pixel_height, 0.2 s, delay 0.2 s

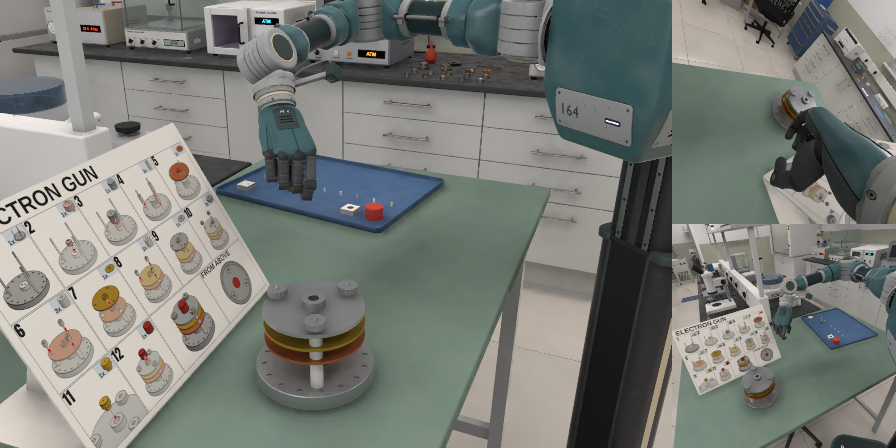R -59 363 910, 0 100 -1, 34 -1 -94, 18, tips 17 23 106, 17 69 108, 6 43 75, -10 40 66, -21 39 59. Base. Camera 523, 0 41 91, 100 1 0

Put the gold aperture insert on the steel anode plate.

R295174159500503500498t500501500i500499499m500500499r500500501l500501500
